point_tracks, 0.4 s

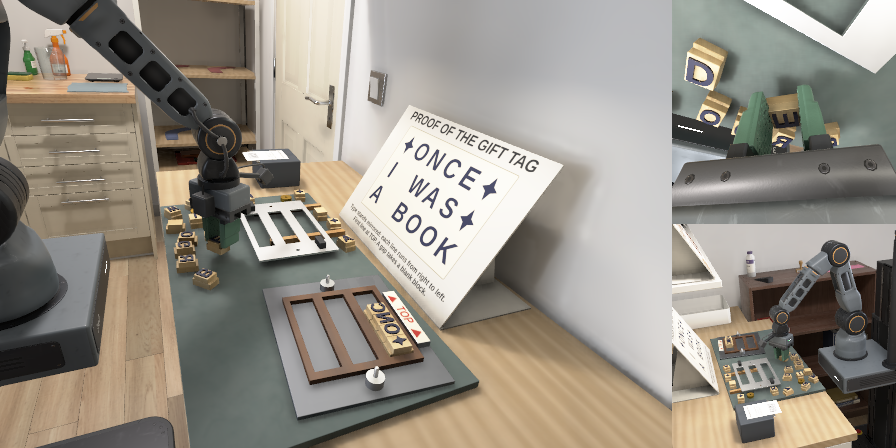R -209 21 738, -8 89 45, 86 29 -42, 27. Base. Camera 421, 8 -89 -45
0: (217.6, 172.5, 0.684)
1: (211.7, 230.7, 0.748)
2: (230.6, 238.4, 0.728)
base: (0.000, 0.000, 0.000)

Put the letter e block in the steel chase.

0: (244.1, 163.3, 0.652)
1: (236.1, 226.4, 0.711)
2: (254.8, 231.4, 0.700)
